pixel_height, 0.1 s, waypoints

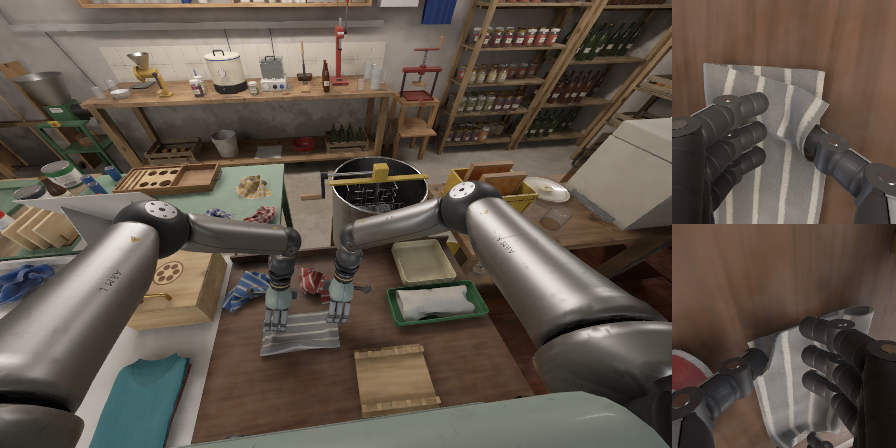R -4 748 297, -19 90 -38, 10 -37 -92, 25, tips 0 -22 145, 23 20 147, 0 21 147, -23 20 147. L -191 746 271, -17 90 -39, -10 38 92, 25, tips 0 22 145, 23 -20 147, 0 -20 147, -23 -21 146. Base. Camera 780, 0 73 69, 100 0 0

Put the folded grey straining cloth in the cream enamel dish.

R333309038500500500506t500497500i500504500m500504500r500504500 L276316039500500500507t500504500i500497500m500496500r500497500 B500500500
